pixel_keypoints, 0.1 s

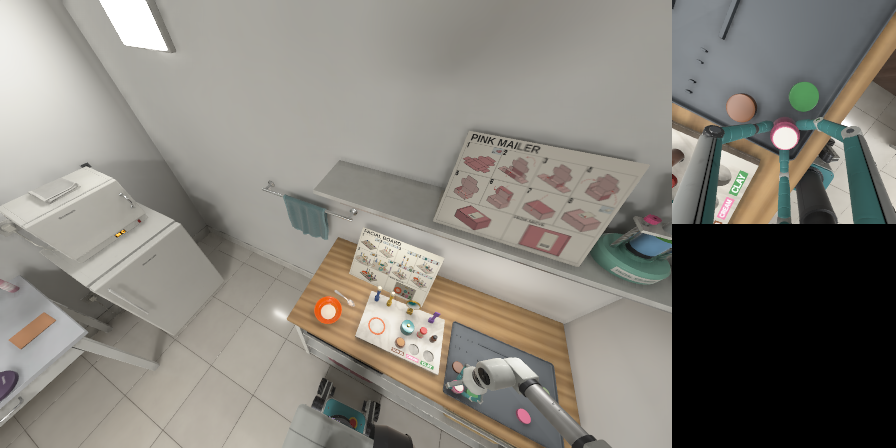R 501 668 924, 1 67 74, -45 67 -60, 39, tips 0 -24 199, 23 14 199, -22 13 199. Base. Camera 1166, -1 -67 -74

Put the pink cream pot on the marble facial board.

R632733497620731493620748502t500509498i488492496m513492496 B500500500
